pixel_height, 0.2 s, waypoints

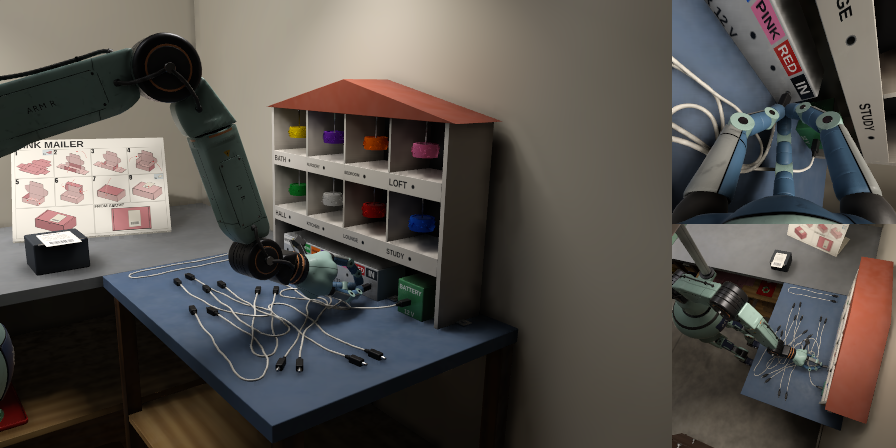R 44 412 1133, 72 41 56, 69 -45 -57, 1, tips 0 -7 148, 8 5 147, -8 5 147. Base. Camera 454, 0 24 97, 100 -1 0

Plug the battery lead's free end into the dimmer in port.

R357284042500500500499t500506499i495497500m506496499
